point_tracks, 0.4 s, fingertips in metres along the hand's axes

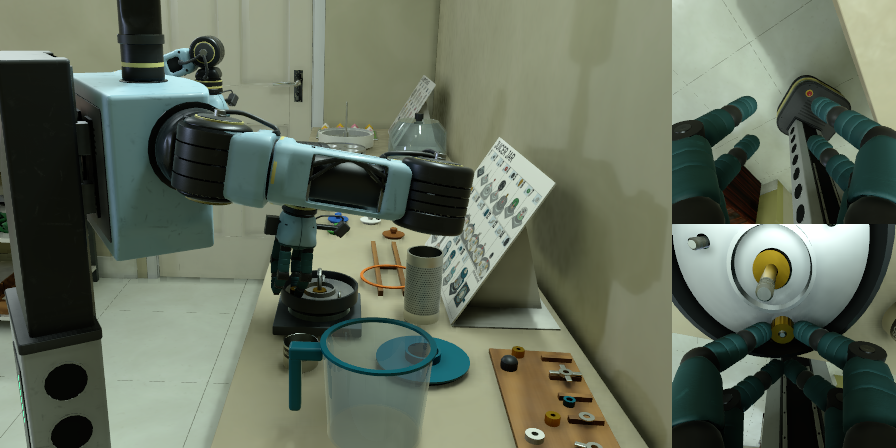R -84 107 1133, -17 95 27, 24 30 -92, 14, tips 18 -16 130, 19 14 130, -19 6 130, -19 -6 130. L -278 -156 1464, -2 95 30, 85 18 -50, 42, tips 18 29 131, 19 -29 131, -19 -29 131, -19 29 131. Base. Camera 521, 2 -95 -31
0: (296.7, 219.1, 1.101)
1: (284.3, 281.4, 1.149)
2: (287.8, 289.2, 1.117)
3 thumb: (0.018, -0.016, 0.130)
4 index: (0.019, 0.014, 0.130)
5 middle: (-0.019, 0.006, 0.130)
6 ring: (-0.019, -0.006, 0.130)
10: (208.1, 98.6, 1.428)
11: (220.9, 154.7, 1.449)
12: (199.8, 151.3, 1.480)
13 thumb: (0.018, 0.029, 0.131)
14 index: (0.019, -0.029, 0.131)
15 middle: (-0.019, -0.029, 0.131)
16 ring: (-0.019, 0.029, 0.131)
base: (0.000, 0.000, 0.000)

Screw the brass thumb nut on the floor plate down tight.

0: (296.8, 219.2, 1.101)
1: (284.0, 280.7, 1.153)
2: (288.2, 290.3, 1.114)
3 thumb: (0.018, -0.020, 0.130)
4 index: (0.019, 0.018, 0.130)
5 middle: (-0.019, 0.011, 0.130)
6 ring: (-0.019, -0.010, 0.130)
10: (208.1, 98.6, 1.428)
11: (221.0, 154.7, 1.449)
12: (199.7, 151.3, 1.480)
15 middle: (-0.019, -0.030, 0.131)
